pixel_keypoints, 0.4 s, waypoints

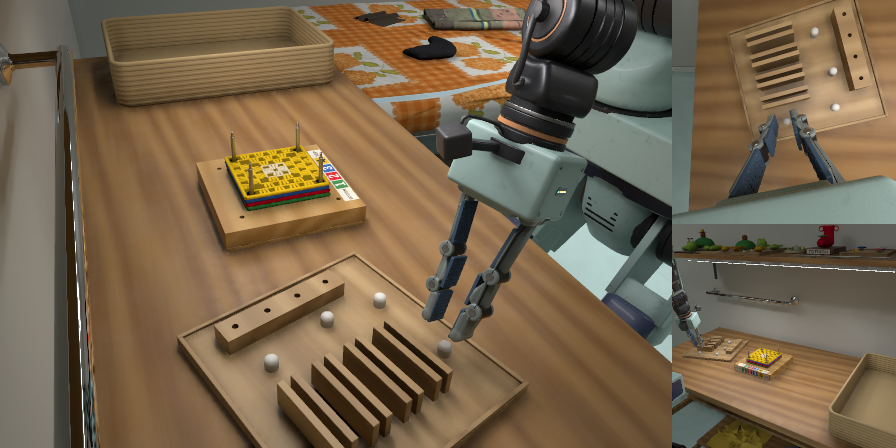R 116 86 561, -30 89 35, -63 -46 63, 24. Camera 459, 3 -82 -57

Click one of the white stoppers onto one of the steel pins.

R654513539626685537594649535
